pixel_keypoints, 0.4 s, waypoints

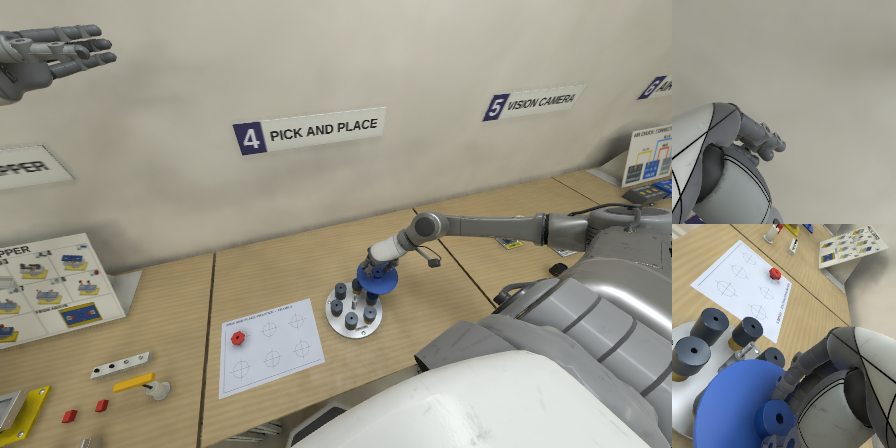R 136 153 726, -1 61 79, -99 9 -8, 27, tips 15 29 134, 26 73 135, 7 71 135, -11 47 60. L -382 -278 341, 90 -37 24, 43 63 -64, 104, tips 9 10 133, 25 -112 135, 7 -113 135, -11 -113 131. Camera 760, 0 -70 -71

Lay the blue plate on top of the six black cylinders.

R528559422529585433519589428t503531488i498483495m499485494r500500500 L152249499237234499260221499
